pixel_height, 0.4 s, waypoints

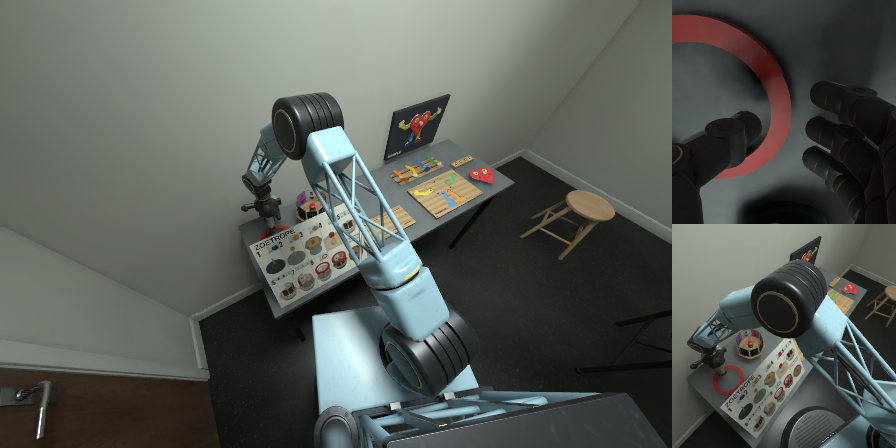R -303 864 645, -1 100 1, -27 -1 96, 35, tips 0 -30 176, 30 28 178, 0 28 178, -30 28 178. Camera 917, 0 81 59, 100 0 0

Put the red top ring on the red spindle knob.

R274226021500500499501t500500500i500500500m500500500r500501500
